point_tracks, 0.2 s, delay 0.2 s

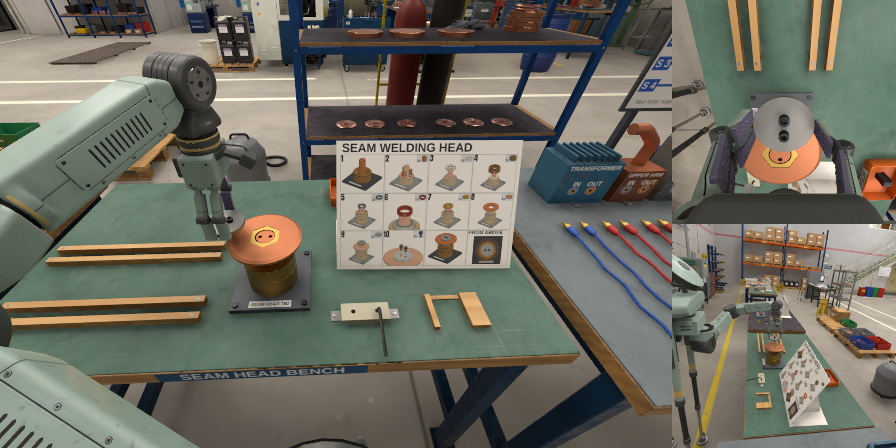R -218 -11 559, -1 76 65, -4 -65 76, 75. Base. Head -4 40. Camera 537, 0 -77 -64
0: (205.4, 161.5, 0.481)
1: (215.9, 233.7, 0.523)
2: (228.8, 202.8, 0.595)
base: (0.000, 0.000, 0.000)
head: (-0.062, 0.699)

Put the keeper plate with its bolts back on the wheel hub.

0: (218.0, 165.6, 0.479)
1: (228.8, 236.0, 0.524)
2: (239.0, 207.7, 0.589)
head: (-0.064, 0.699)
